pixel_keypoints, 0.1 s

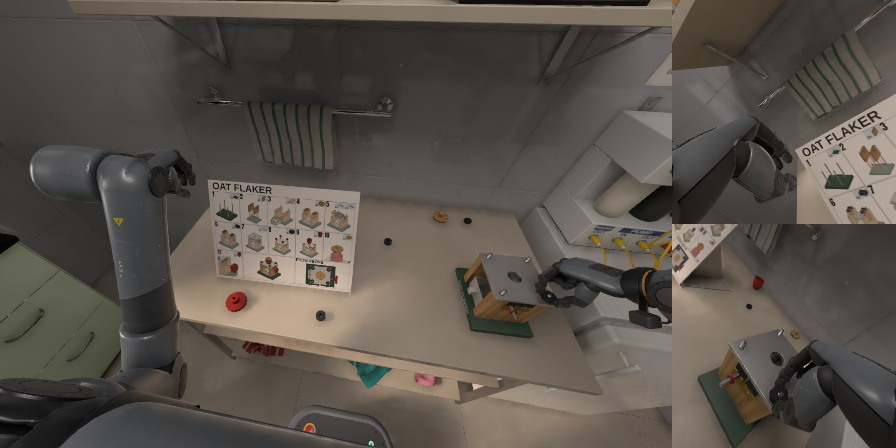R 486 158 528, -2 68 73, -27 -71 65, 9, tips 14 27 123, 25 60 125, 6 45 64, -14 43 56. L -345 -86 536, -5 40 92, 9 91 -39, 14, tips 16 -31 123, 25 -62 124, 6 -62 124, -13 -40 66. Base. Camera 649, 0 -68 -73

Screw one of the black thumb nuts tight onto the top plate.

R755559501715608506708597495t507512497i499488496m500500500r500500500 L315389501349454498351431504t500501500i500500500m500500500r500500500 B500500500
